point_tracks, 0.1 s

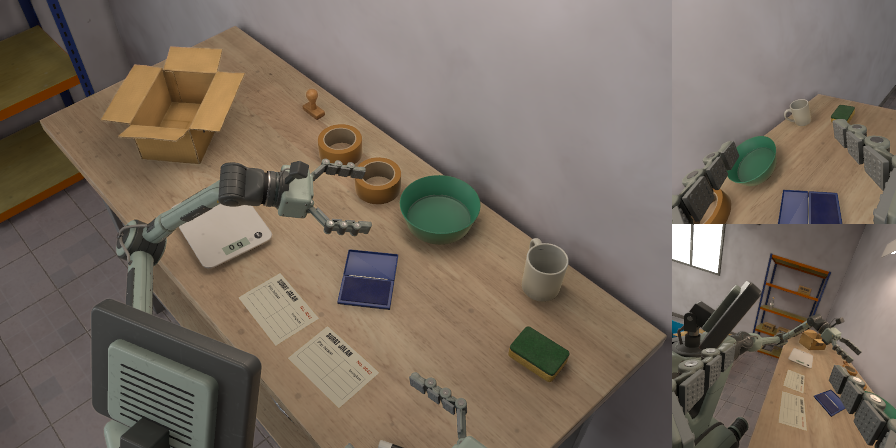R 58 246 915, -71 -44 54, 68 -62 39, 116. L 57 -44 1280, 97 10 23, 6 79 -60, 116. Camera 1196, -6 -66 -75
0: (453.5, 470.3, 0.850)
1: (344.2, 450.6, 0.888)
2: (412.9, 375.1, 0.941)
10: (301.7, 191.6, 1.252)
11: (369.5, 228.7, 1.238)
12: (362.8, 171.0, 1.321)

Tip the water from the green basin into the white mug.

0: (453.5, 470.3, 0.850)
1: (344.2, 450.6, 0.888)
2: (412.8, 375.1, 0.941)
10: (313.1, 197.6, 1.266)
11: (379.4, 235.9, 1.259)
12: (372.4, 176.5, 1.336)
